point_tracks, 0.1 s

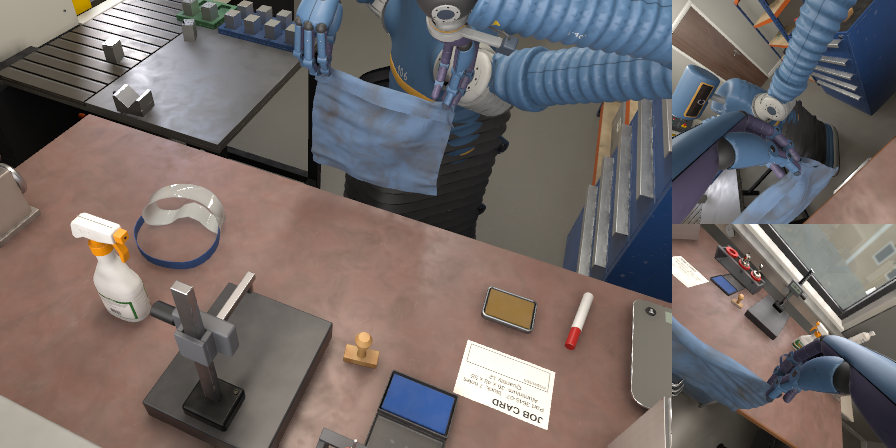R -21 -285 926, -2 66 75, -44 67 -60, 0, tips 14 32 144, 23 44 142, 7 46 142, -11 42 138. L 193 -213 869, -6 71 70, -47 60 -64, 0, tips 14 -35 143, 23 -48 142, 6 -48 141, -11 -43 138. Camera 769, 4 -69 -73
0: (324.1, 1.2, 0.835)
1: (326.1, 63.6, 0.932)
2: (321.1, 68.9, 0.920)
3: (0.014, 0.032, 0.144)
4: (0.023, 0.044, 0.142)
5: (0.007, 0.046, 0.142)
6: (-0.011, 0.042, 0.138)
10: (465.1, 29.9, 0.785)
11: (446.3, 101.0, 0.862)
12: (450.2, 95.9, 0.875)
13: (0.014, -0.035, 0.143)
14: (0.023, -0.048, 0.142)
15: (0.006, -0.048, 0.141)
16: (-0.011, -0.043, 0.138)

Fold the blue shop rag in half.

0: (324.2, 1.4, 0.835)
1: (326.2, 63.8, 0.932)
2: (321.1, 69.2, 0.919)
3: (0.016, 0.049, 0.142)
4: (0.020, 0.034, 0.138)
5: (0.006, 0.041, 0.140)
6: (-0.011, 0.042, 0.137)
10: (465.2, 30.8, 0.784)
11: (446.3, 101.9, 0.862)
12: (450.2, 96.7, 0.875)
13: (0.016, -0.051, 0.142)
14: (0.021, -0.039, 0.138)
15: (0.006, -0.044, 0.139)
